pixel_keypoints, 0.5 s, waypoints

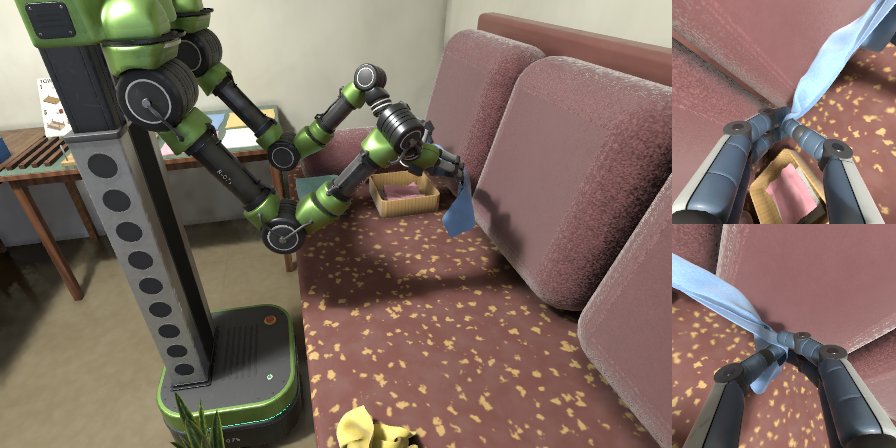R 290 -122 965, 86 30 42, 46 -7 -89, 0, tips 0 -6 145, 12 1 146, -12 4 147. L 257 -236 1145, 86 48 20, -44 87 -22, 0, tips 0 4 145, 12 -1 147, -12 0 146. Base. Camera 1454, -5 -84 -55

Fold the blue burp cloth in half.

R580396500t500527483i500482489m500478488 L554342500587380500590371500t500475484i500521488m500520488 B500500500
